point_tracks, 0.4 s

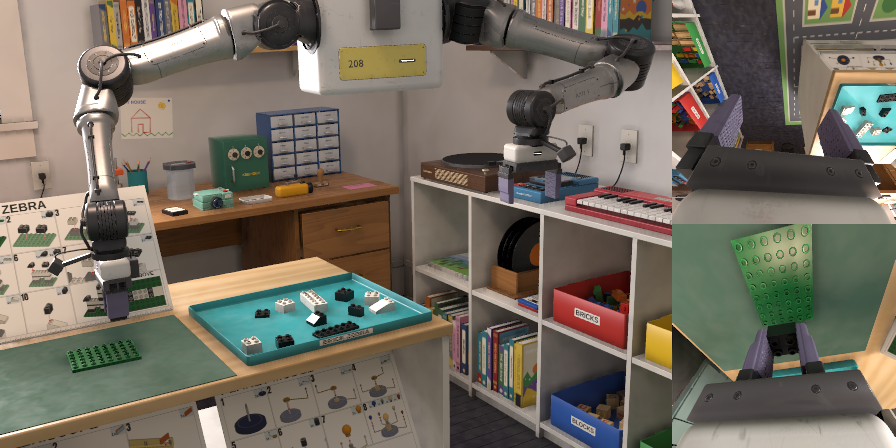R -423 161 1529, 4 97 23, -43 -19 88, 30. L 394 -61 1616, 4 97 24, -95 11 -29, 94. Base. Camera 1379, -4 -97 -24
0: (108.9, 246.7, 1.502)
1: (117.8, 310.7, 1.507)
2: (113.0, 303.1, 1.552)
10: (529.7, 134.0, 1.588)
11: (503.8, 195.8, 1.599)
12: (553.0, 190.1, 1.633)
base: (0.000, 0.000, 0.000)

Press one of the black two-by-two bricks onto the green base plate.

0: (108.7, 249.7, 1.502)
1: (116.3, 311.2, 1.522)
2: (114.4, 308.2, 1.539)
10: (529.6, 134.0, 1.587)
11: (503.7, 195.8, 1.599)
12: (552.9, 190.1, 1.633)
